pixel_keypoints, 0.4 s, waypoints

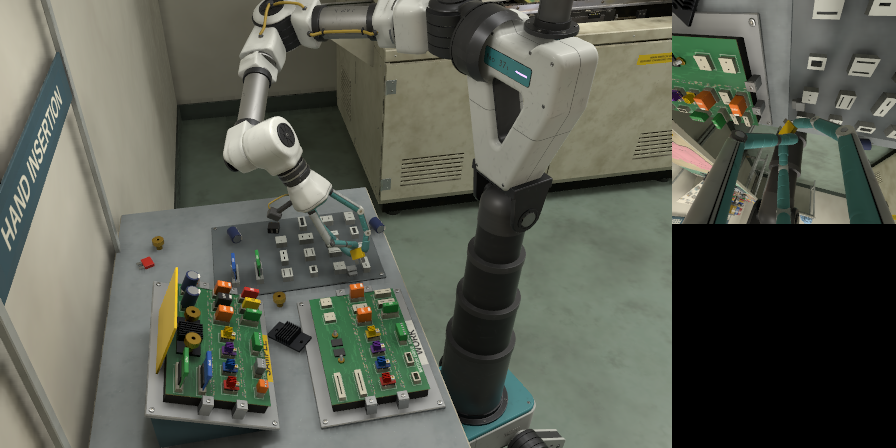R 38 58 1262, 54 72 44, 26 -64 73, 27, tips 0 17 188, 20 12 201, -18 9 200. Base. Camera 892, -1 -79 -61

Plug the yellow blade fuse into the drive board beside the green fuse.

R496476491519555494529540478t500499500i487498497m513500497 B500500500
